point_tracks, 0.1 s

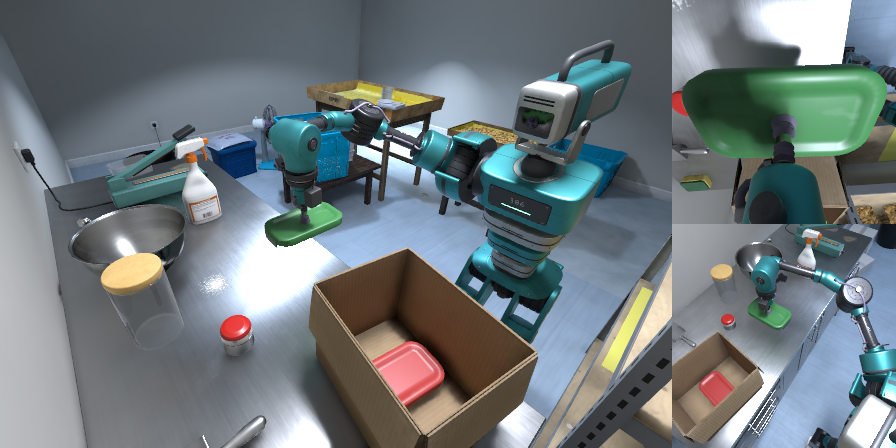R -69 -7 704, 0 83 56, 66 -43 62, 0. Camera 583, 1 -83 -55
0: (300.3, 170.3, 0.636)
1: (300.6, 221.9, 0.697)
2: (307.0, 218.1, 0.710)

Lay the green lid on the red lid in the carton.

0: (315.5, 169.6, 0.586)
1: (314.7, 225.1, 0.648)
2: (321.5, 221.0, 0.660)
